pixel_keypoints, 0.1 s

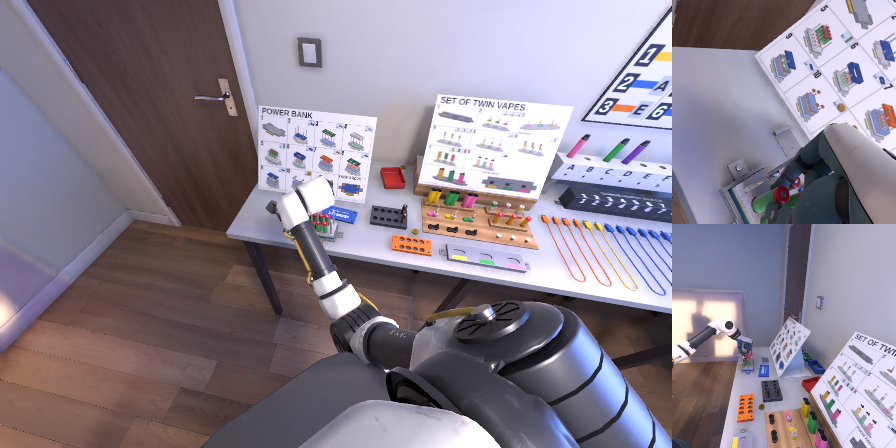R -96 -17 770, -2 63 78, -32 -74 59, 4, tips 15 33 124, 16 58 125, 7 45 63, -10 43 56, -22 42 51. Base. Head -32 47. Camera 646, 2 -66 -75

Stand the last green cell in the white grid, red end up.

R465451505470494508468489501t501512496i502488496m500500501r500500500l500500500 B500500500 E500500
